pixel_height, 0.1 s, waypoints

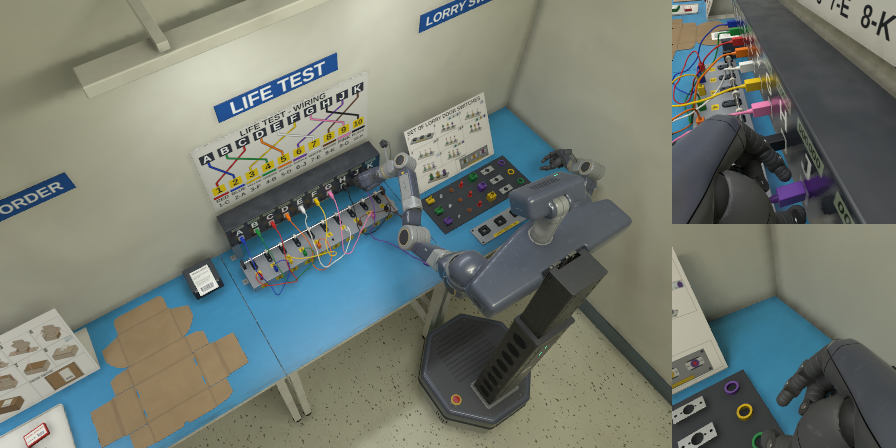R 775 1678 1350, -61 77 21, 32 0 95, 12, tips 15 28 124, 15 66 125, 6 44 74, -10 40 67, -21 39 60. L 20 1669 1294, -33 81 48, 85 3 52, 12, tips 15 -28 124, 15 -67 125, 6 -43 73, -10 -41 64, -21 -38 58. Base. Camera 1855, -4 84 54, 100 5 0

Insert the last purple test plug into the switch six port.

R543163177500500500501t501499500i499500500m500499500r500500500l501500499 L364181209500500500499t500500500i500500500m500500500r500500502l500500501 B500501500
